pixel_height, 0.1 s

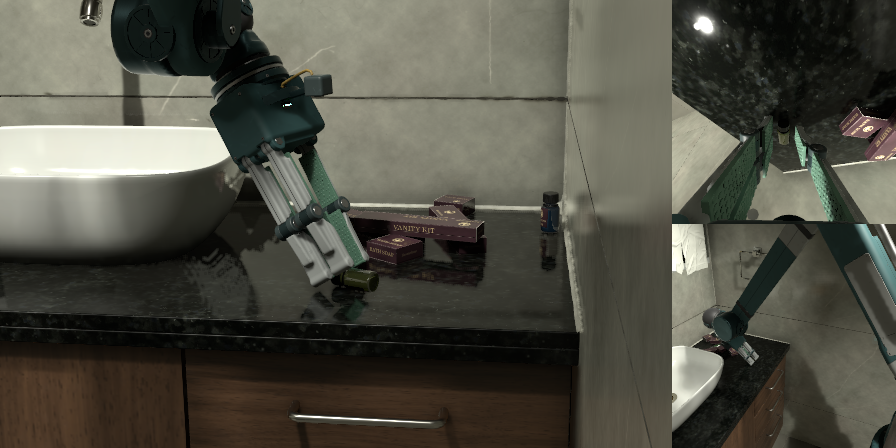R -5 361 1217, 45 84 -31, 57 0 82, 38. Camera 400, 0 26 97, 100 2 0

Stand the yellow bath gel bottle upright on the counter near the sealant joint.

R337253037500500500475
